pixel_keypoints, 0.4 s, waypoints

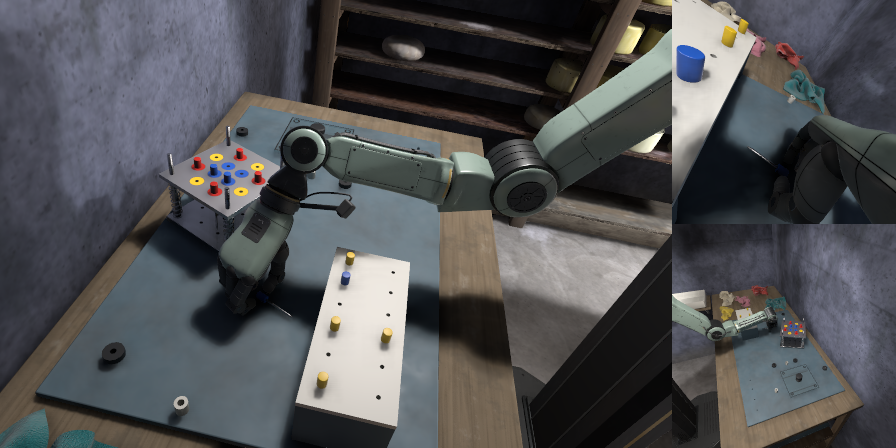R -131 125 753, -12 74 66, -58 49 -66, 11, tips 23 35 128, 23 78 131, 8 53 90, -13 48 80. Base. Camera 1493, 12 -75 -66

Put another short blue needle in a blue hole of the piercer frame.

R422534500427603498416616503t499504500i500495500m500500500r500500500 B500500500
